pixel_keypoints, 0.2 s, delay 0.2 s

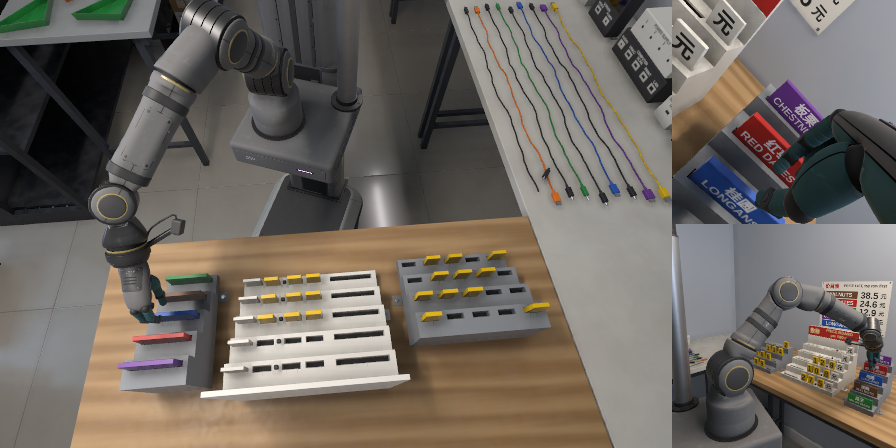R -324 157 659, 2 56 83, 6 82 -56, 9, tips 13 24 105, 13 55 105, 5 37 62. Base. Camera 1625, -1 -46 -89

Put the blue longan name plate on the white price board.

R302595551333623541331641547t500500500i499500500m500500500 B500500500
